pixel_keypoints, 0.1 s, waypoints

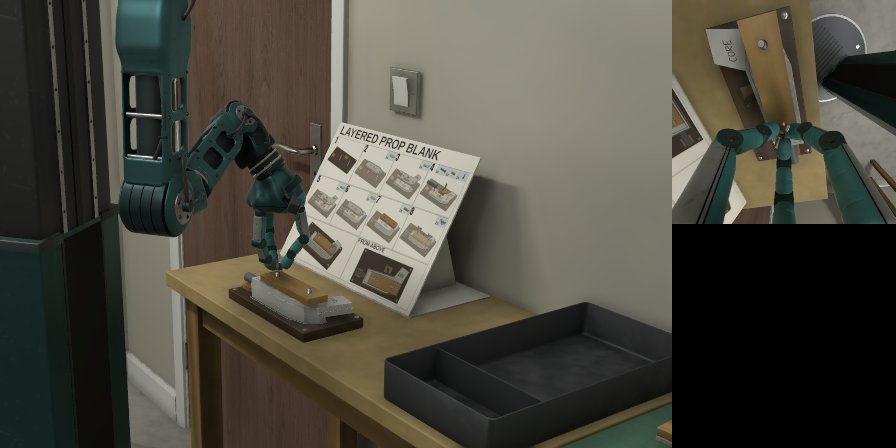R -102 61 1651, -1 96 28, -99 -4 12, 9, tips 0 -16 153, 10 6 153, -10 6 153. Base. Camera 607, 1 -96 -27

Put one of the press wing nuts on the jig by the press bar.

R439452501445553501435552500t500507497i496497498m507492495 B500500500
